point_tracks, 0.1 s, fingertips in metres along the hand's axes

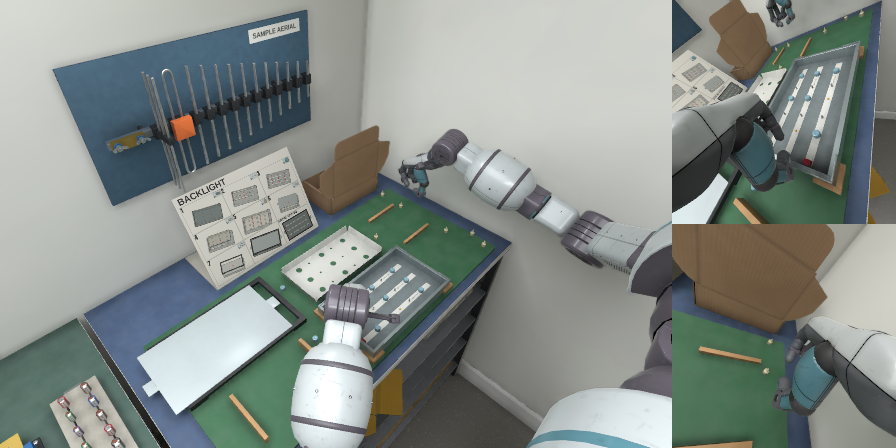R 261 -118 1413, -1 76 65, -44 -59 68, 16, tips 24 33 133, 26 83 135, 9 54 93. L 45 255 1048, 0 75 66, -2 66 -75, 10, tips 24 -37 133, 27 -79 135, 9 -55 92. Base. Camera 1783, 1 -76 -65
0: (415.4, 158.8, 1.335)
1: (413.6, 191.5, 1.401)
2: (407.8, 186.0, 1.425)
3 thumb: (0.024, 0.033, 0.133)
4 index: (0.026, 0.083, 0.135)
5 middle: (0.009, 0.054, 0.093)
10: (354.1, 292.8, 0.969)
11: (352.8, 327.7, 1.037)
12: (352.7, 317.9, 1.059)
13 thumb: (0.024, -0.037, 0.133)
14 index: (0.027, -0.079, 0.135)
15 middle: (0.009, -0.055, 0.092)
base: (0.000, 0.000, 0.000)

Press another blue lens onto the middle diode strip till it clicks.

0: (415.4, 158.9, 1.335)
1: (413.6, 191.6, 1.401)
2: (407.7, 186.0, 1.426)
3 thumb: (0.024, 0.032, 0.133)
5 middle: (0.008, 0.054, 0.093)
10: (342.0, 294.4, 0.965)
11: (341.9, 329.3, 1.033)
12: (340.3, 319.7, 1.055)
15 middle: (0.009, -0.054, 0.092)
